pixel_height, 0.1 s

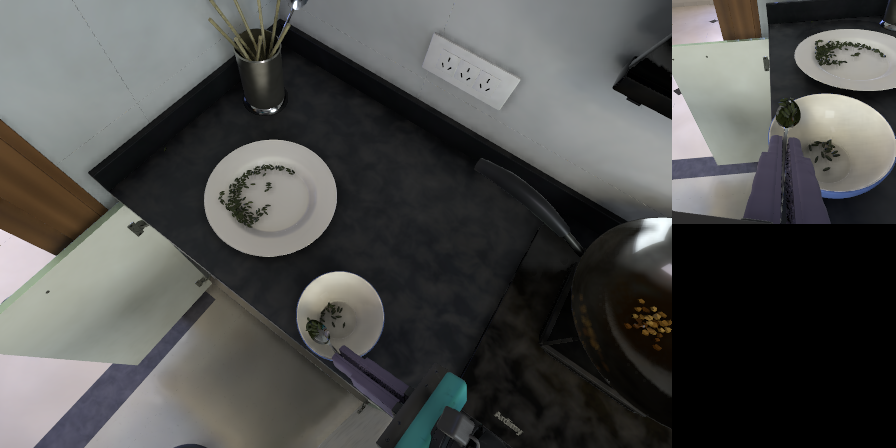R 50 576 28, -67 53 52, 69 17 70, 5. Camera 676, 6 91 40, 100 -7 0

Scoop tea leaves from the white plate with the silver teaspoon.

R345357100500500496495
